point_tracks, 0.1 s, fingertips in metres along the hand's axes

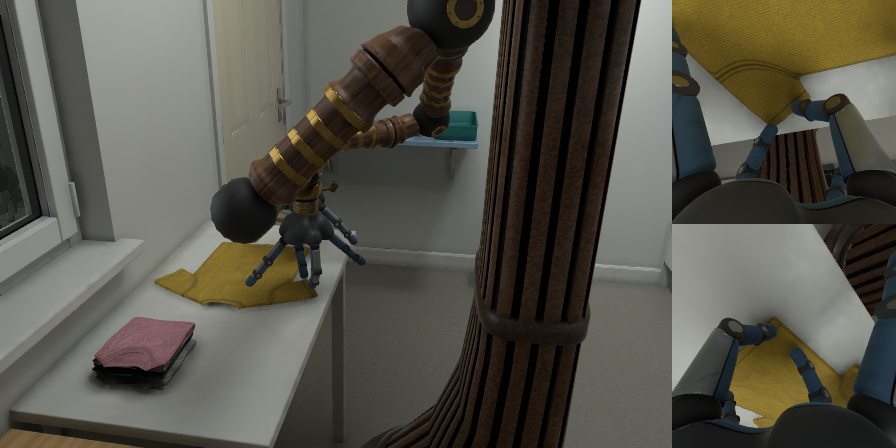R -94 52 1662, 1 93 38, -19 37 -91, 36, tips 0 -28 179, 145 0 158, 0 28 179, -145 0 158. L -70 133 1469, 1 93 38, -37 -35 86, 36, tips 0 28 179, 146 0 158, 0 -27 178, -146 0 158. Base. Camera 1521, -1 -92 -38
0: (300.4, 201.5, 1.617)
1: (303.9, 237.5, 1.687)
2: (299.2, 245.4, 1.637)
3 thumb: (0.000, -0.028, 0.179)
4 index: (0.145, 0.000, 0.158)
5 middle: (0.000, 0.028, 0.179)
6 ring: (-0.145, 0.000, 0.158)
10: (305.4, 232.0, 1.423)
11: (303.2, 271.5, 1.493)
12: (310.5, 281.0, 1.445)
13 thumb: (0.000, 0.028, 0.179)
14 index: (0.146, 0.000, 0.158)
15 middle: (0.000, -0.027, 0.178)
16 ring: (-0.146, 0.000, 0.158)
base: (0.000, 0.000, 0.000)

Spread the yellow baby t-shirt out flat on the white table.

0: (300.4, 202.0, 1.617)
1: (303.9, 238.0, 1.688)
2: (299.2, 245.9, 1.637)
3 thumb: (0.000, -0.027, 0.179)
4 index: (0.146, 0.000, 0.157)
6 ring: (-0.146, 0.000, 0.157)
10: (305.4, 232.5, 1.424)
11: (303.2, 271.9, 1.493)
12: (310.6, 281.6, 1.445)
15 middle: (0.000, -0.028, 0.178)
